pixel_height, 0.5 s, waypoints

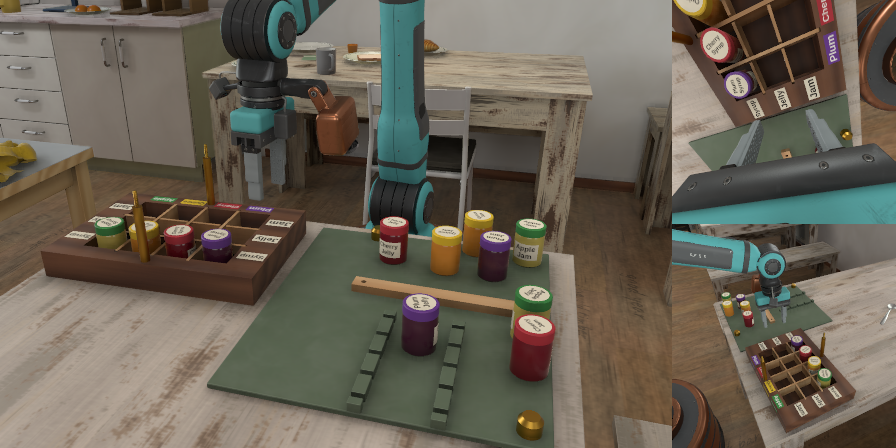R -106 330 865, -1 100 0, 38 0 93, 60. Camera 467, 0 42 91, 100 1 0

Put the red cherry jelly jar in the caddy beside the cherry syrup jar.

R389192121500555499500
